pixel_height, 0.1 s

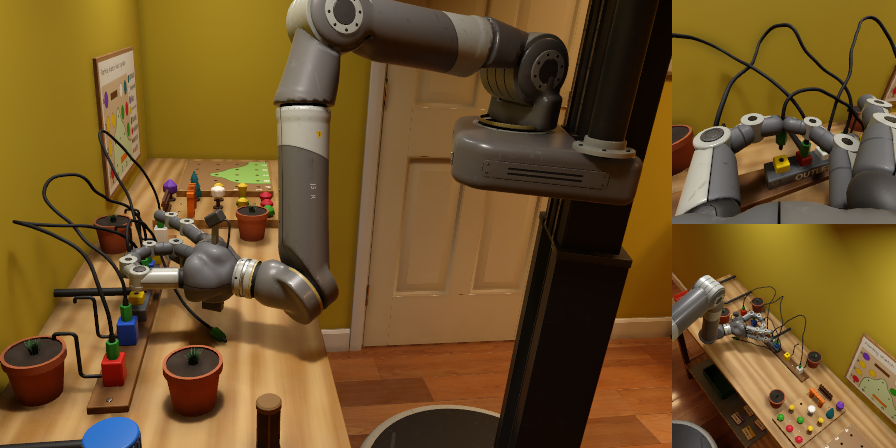R -298 366 780, -98 -5 19, 19 0 98, 0, tips 0 -13 158, 30 102 172, 0 8 161, -30 103 172. Camera 481, 2 35 94, 100 -6 0

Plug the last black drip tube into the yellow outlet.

R131255116t500521485i500499501m500468474r500498502
